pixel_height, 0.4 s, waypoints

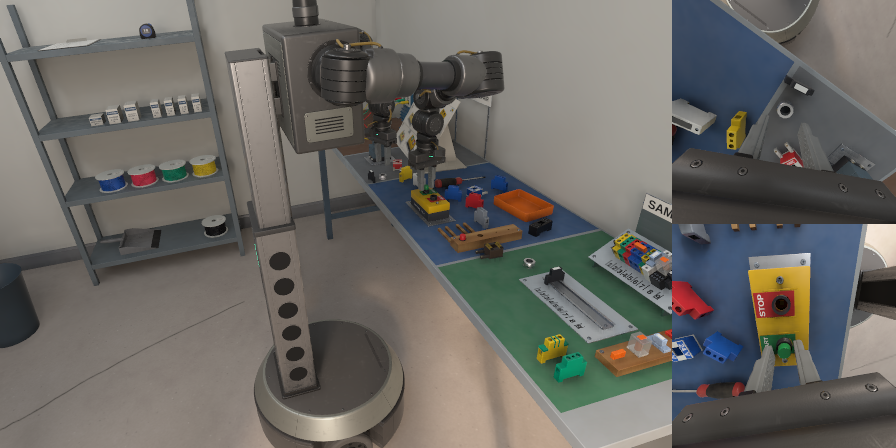R 247 615 1340, 0 100 0, -91 0 -42, 27. L 131 622 1610, 0 100 0, -57 0 82, 41. Base. Camera 698, -4 48 88, 100 8 0

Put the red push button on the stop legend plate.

R427179109 B500500500
